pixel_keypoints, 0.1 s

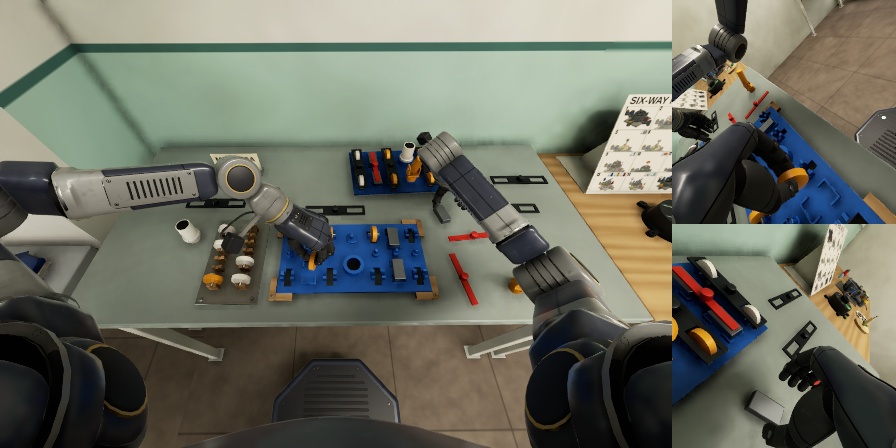R 317 -61 710, 0 57 82, 97 -21 15, 55, tips 15 12 124, 22 82 126, 4 81 125, -12 82 122, -28 84 110. L -51 74 552, 2 58 82, -97 -18 14, 9, tips 16 -34 124, 21 -58 126, 4 -58 126, -13 -51 121, -28 -53 109. Base. Head 0 55. Camera 1447, 0 -57 -82

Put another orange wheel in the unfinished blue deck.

R628420501597471500623463502t500500500i500500499m500500500r500500500l500500500 L486515531486558523494557529t502481493i499514495m500507497r500500500l500499500 B500500500 E500500
